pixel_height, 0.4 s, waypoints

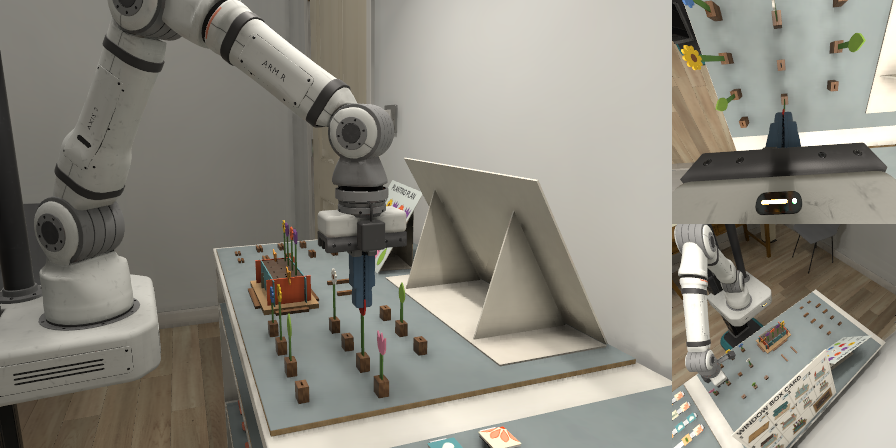R 32 242 646, 0 100 0, 96 0 29, 1. Camera 359, 0 21 98, 100 1 0

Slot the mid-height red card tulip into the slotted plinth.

R359274149500500500499
